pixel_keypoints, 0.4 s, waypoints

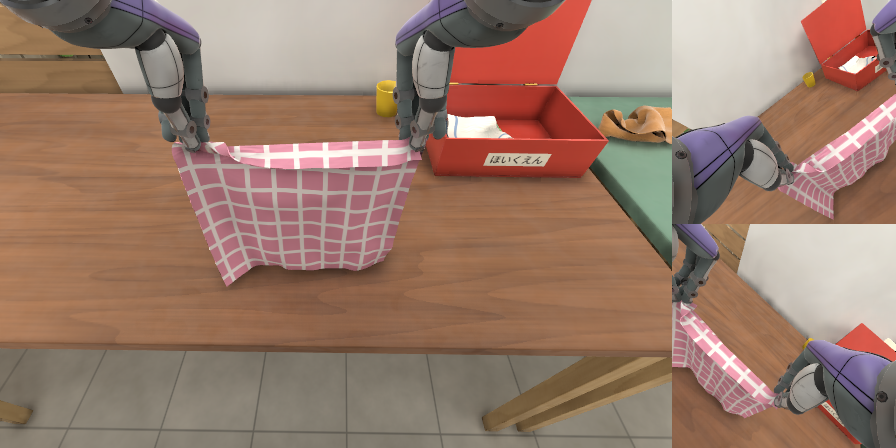R 79 -92 321, 2 70 72, -21 -70 68, 0, tips 14 39 125, 21 52 126, 4 50 126, -13 47 122. L -144 -92 320, 0 70 72, -7 71 -70, 0, tips 14 -38 125, 20 -50 126, 3 -48 125, -12 -47 122. Base. Head 0 49. Camera 426, 0 -66 -75

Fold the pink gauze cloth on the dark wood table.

R591167613573369585567355581t502515495i499491497m501496498r500500500 L325170599365373575372358572t502484494i500510496m501503498r500500500 B500500500
